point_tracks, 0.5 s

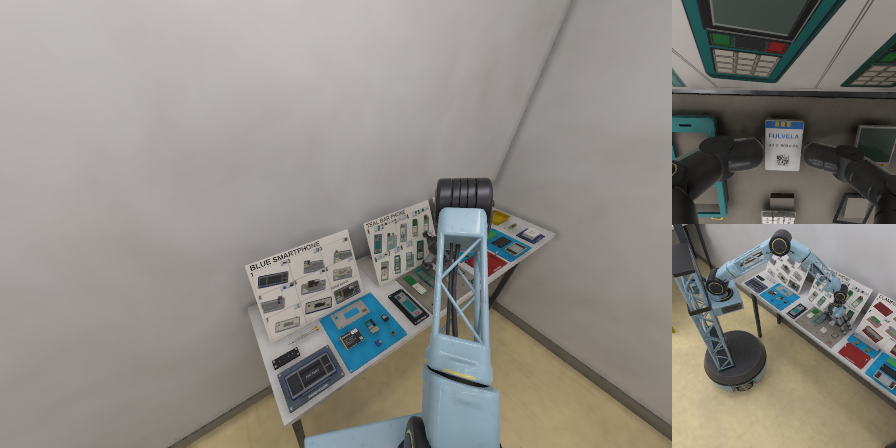R 485 207 1109, 0 82 57, 87 -28 41, 32, tips 0 -29 158, 30 125 157, 0 26 160, -30 122 159. Base. Camera 1635, 0 -83 -56
0: (439.2, 246.2, 1.041)
1: (429.3, 266.7, 1.098)
2: (436.5, 262.9, 1.119)
3: (0.000, -0.029, 0.158)
4: (0.030, 0.125, 0.157)
5: (0.000, 0.026, 0.160)
6: (-0.030, 0.122, 0.159)
base: (0.000, 0.000, 0.000)

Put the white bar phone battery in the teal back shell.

0: (439.2, 246.4, 1.042)
1: (429.9, 266.5, 1.101)
2: (435.8, 263.4, 1.118)
3: (0.000, -0.024, 0.158)
5: (0.000, 0.021, 0.160)
6: (-0.030, 0.124, 0.157)
